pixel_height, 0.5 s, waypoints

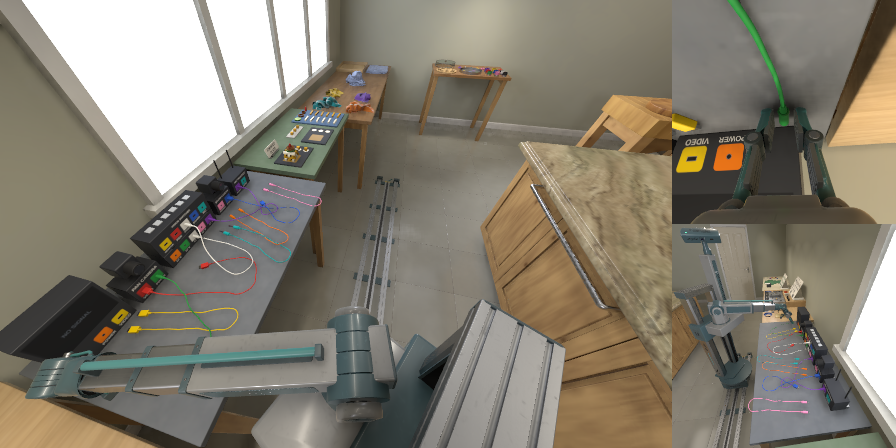R -717 785 137, -47 86 18, -37 -1 -93, 23. Base. Camera 805, 0 73 69, 100 0 0

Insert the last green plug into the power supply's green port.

R093372019501499499477 B500500500
